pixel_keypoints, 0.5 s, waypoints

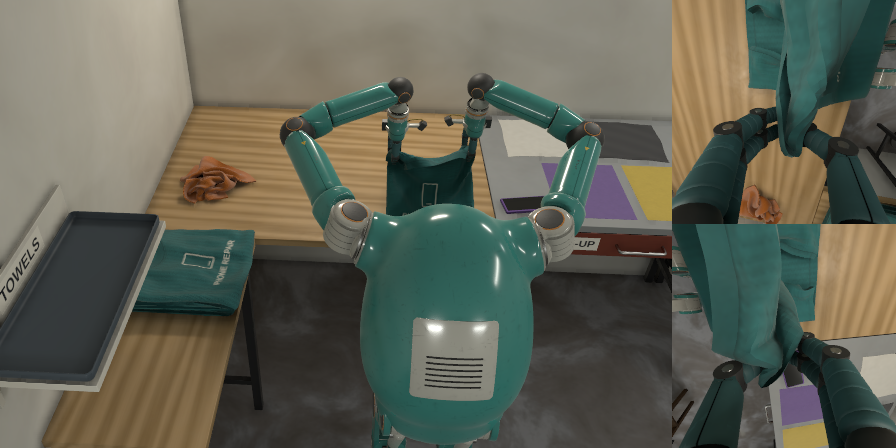R 385 -203 1924, 0 68 73, 4 -73 68, 0, tips 0 -9 146, 12 5 147, -12 5 147. L 171 -197 1935, 0 67 74, -5 74 -67, 2, tips 0 11 146, 12 -8 147, -12 -8 147. Base. Camera 2074, 0 -78 -63

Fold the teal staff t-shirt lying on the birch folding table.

R635347513630401511629394511t500528483i500480489m500478488 L558352511556403511556398508t500475486i500521490m500522489 B499500500
